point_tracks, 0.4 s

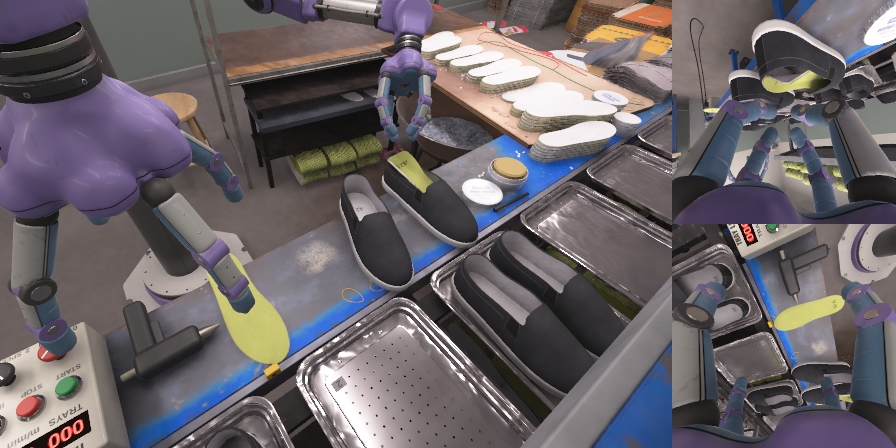R -185 28 348, -1 67 74, 50 -64 59, 195, tips 0 -110 179, 109 0 179, 0 109 179, -109 0 179. L 153 -212 752, -8 100 -5, 86 9 49, 34, tips 0 27 179, 27 0 179, 0 -27 179, -27 0 179. Camera 564, 1 -67 -74
0: (102.2, 156.6, 0.260)
1: (59.2, 334.7, 0.285)
2: (230.6, 191.0, 0.411)
3: (0.000, -0.110, 0.179)
4: (0.109, 0.000, 0.179)
5: (0.000, 0.109, 0.179)
6: (-0.109, 0.000, 0.179)
10: (405.2, 79.2, 0.759)
11: (410.7, 133.0, 0.766)
12: (392.5, 127.5, 0.739)
13: (0.000, 0.027, 0.179)
14: (0.027, 0.000, 0.179)
15: (0.000, -0.027, 0.179)
16: (-0.027, 0.000, 0.179)

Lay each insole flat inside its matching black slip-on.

0: (102.6, 156.6, 0.260)
1: (59.3, 334.7, 0.285)
2: (230.7, 191.1, 0.412)
10: (406.7, 77.0, 0.748)
11: (414.1, 132.0, 0.758)
12: (392.5, 126.1, 0.729)
13: (0.000, 0.033, 0.179)
14: (0.033, 0.000, 0.179)
15: (0.000, -0.033, 0.179)
16: (-0.033, 0.000, 0.179)
